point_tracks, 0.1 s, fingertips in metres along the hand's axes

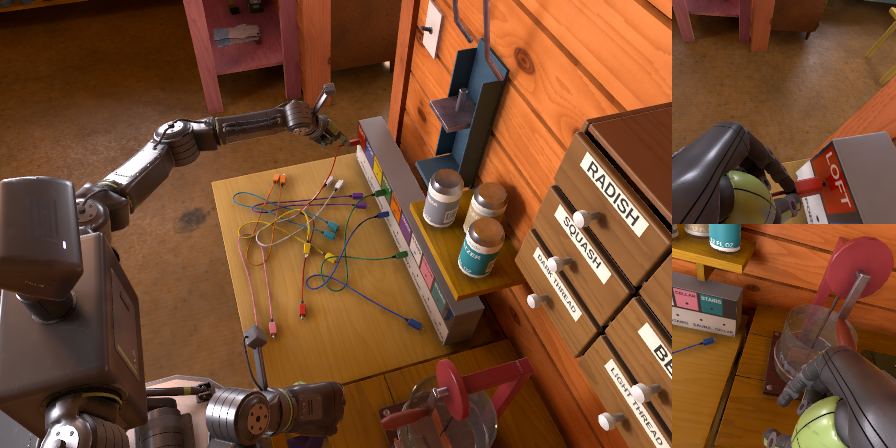R -28 284 887, -3 28 96, 100 -4 4, 12, tips 15 28 124, 15 66 125, 7 44 74, -10 40 66, -22 40 59. L 26 -230 1485, 71 46 53, 29 49 -82, 0, tips 15 -38 124, 16 -56 125, 6 -44 75, -10 -40 66, -22 -39 60. Base. Camera 1125, 1 -62 -78
0: (317.8, 396.3, 0.772)
1: (308.1, 394.6, 0.887)
2: (327.6, 393.6, 0.888)
3 thumb: (0.015, 0.028, 0.124)
4 index: (0.015, 0.066, 0.125)
5 middle: (0.007, 0.044, 0.074)
6 ring: (-0.010, 0.040, 0.066)
7 little: (-0.022, 0.040, 0.059)
10: (312.6, 115.7, 1.422)
11: (345.5, 141.5, 1.477)
12: (343.3, 138.9, 1.494)
13 thumb: (0.015, -0.038, 0.124)
14 index: (0.016, -0.056, 0.125)
15 middle: (0.006, -0.044, 0.075)
16 ring: (-0.010, -0.040, 0.066)
17 little: (-0.022, -0.039, 0.060)
base: (0.000, 0.000, 0.000)

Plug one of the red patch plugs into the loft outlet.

0: (317.3, 396.2, 0.772)
1: (307.7, 394.5, 0.887)
2: (327.3, 393.6, 0.888)
3 thumb: (0.014, 0.028, 0.125)
5 middle: (0.007, 0.043, 0.073)
10: (315.8, 115.1, 1.421)
11: (348.8, 140.9, 1.475)
12: (346.6, 138.3, 1.491)
13 thumb: (0.015, -0.037, 0.124)
14 index: (0.016, -0.057, 0.125)
15 middle: (0.006, -0.044, 0.074)
17 little: (-0.021, -0.039, 0.060)
